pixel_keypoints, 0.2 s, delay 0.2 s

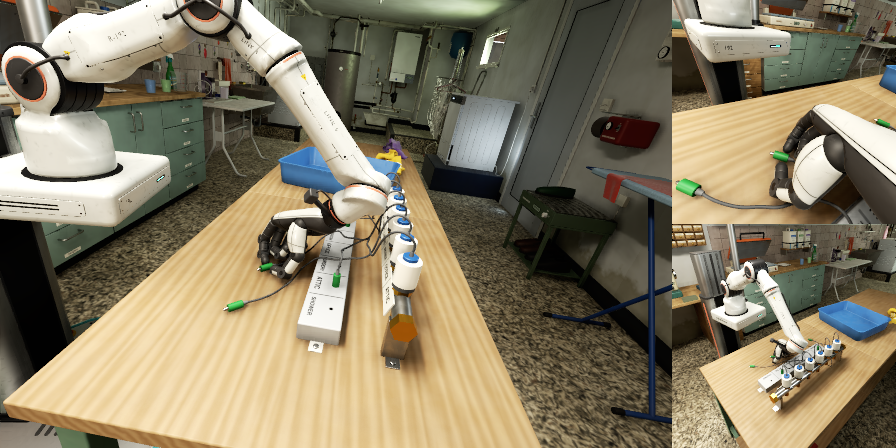R -154 107 740, -47 88 8, -62 -39 68, 9, tips 25 45 155, 25 89 156, 9 61 105, -14 57 94, -31 55 84. Base. Camera 421, 12 -90 -42

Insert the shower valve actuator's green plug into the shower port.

R456501501434573504429565498t499504500i500493500m500500500r500500500l501500500 B500500500
